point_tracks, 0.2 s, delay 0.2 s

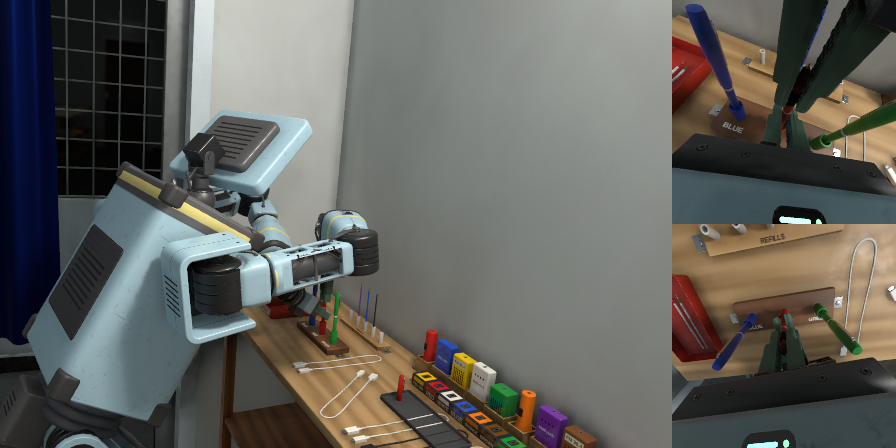R -30 207 1665, -9 97 21, 52 23 -82, 9. L -34 258 1677, 60 50 63, 61 23 -76, 9. Base. Camera 678, 9 -97 -21
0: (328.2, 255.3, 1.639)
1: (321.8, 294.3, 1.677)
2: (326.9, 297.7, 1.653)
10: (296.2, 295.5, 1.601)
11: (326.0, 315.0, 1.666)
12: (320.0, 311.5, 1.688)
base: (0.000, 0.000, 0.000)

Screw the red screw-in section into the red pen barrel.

0: (328.4, 256.0, 1.640)
1: (325.5, 295.6, 1.675)
2: (323.1, 297.6, 1.656)
10: (296.3, 295.8, 1.602)
11: (325.1, 314.8, 1.669)
12: (320.9, 312.4, 1.685)
